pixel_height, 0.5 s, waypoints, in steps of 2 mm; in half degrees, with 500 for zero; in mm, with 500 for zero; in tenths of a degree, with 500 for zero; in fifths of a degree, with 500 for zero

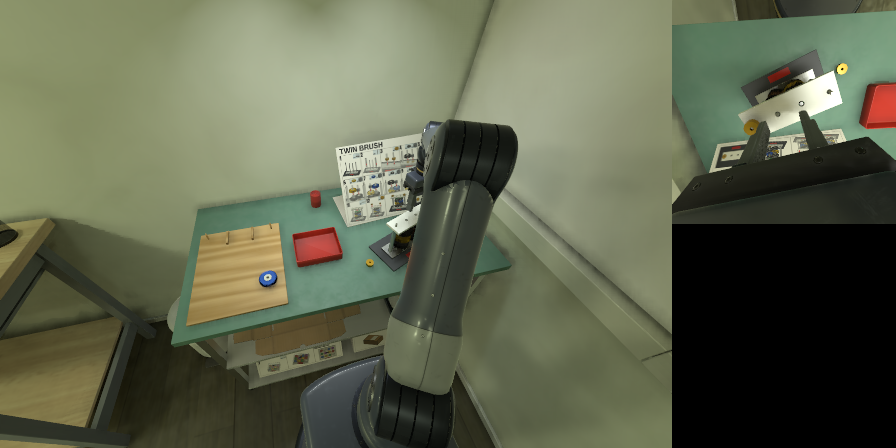R 254 528 594, -1 100 -2, -89 -2 -46, 45. Base. Head -16 46. Camera 1543, 0 72 69, 100 0 0

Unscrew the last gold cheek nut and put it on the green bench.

R427198506500543499500 B500500500 E499500
